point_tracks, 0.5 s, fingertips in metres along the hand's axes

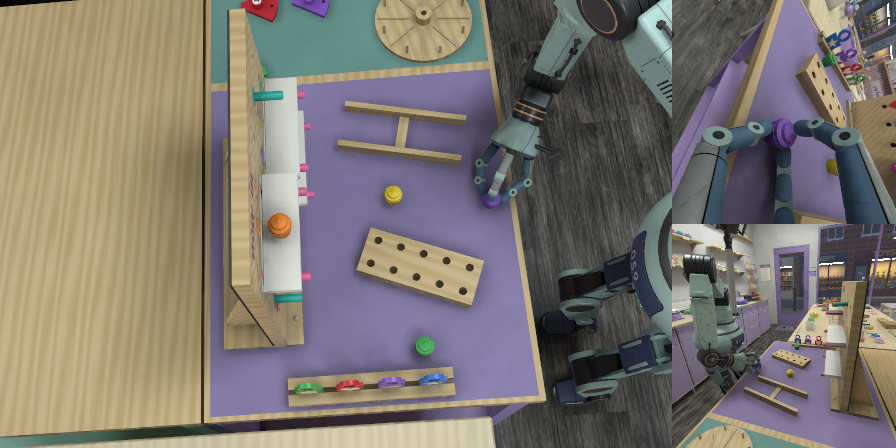R 306 -60 1432, -35 90 26, -92 -27 -30, 29, tips 0 -23 146, 18 11 145, -20 11 146. Base. Camera 1368, -6 -35 -94
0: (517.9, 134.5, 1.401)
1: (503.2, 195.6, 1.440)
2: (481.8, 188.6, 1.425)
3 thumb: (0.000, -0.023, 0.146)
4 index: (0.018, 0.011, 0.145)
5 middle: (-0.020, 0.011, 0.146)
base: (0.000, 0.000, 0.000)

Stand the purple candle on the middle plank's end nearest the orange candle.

0: (509.1, 124.1, 1.334)
1: (481.2, 184.0, 1.374)
2: (466.1, 176.1, 1.366)
3 thumb: (0.000, -0.017, 0.144)
4 index: (0.012, 0.007, 0.143)
5 middle: (-0.013, 0.006, 0.143)
